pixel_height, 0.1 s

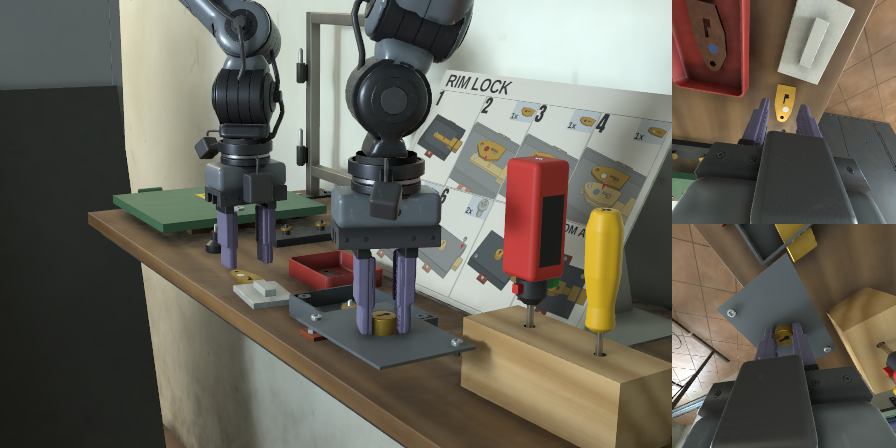R 47 296 870, 0 100 0, 99 0 13, 25. L -114 334 1228, 0 100 0, -86 0 -51, 41. Base. Camera 367, 0 23 97, 100 -1 0

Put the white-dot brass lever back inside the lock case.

R383315072500500500475 L246257029500500500500 B500500500
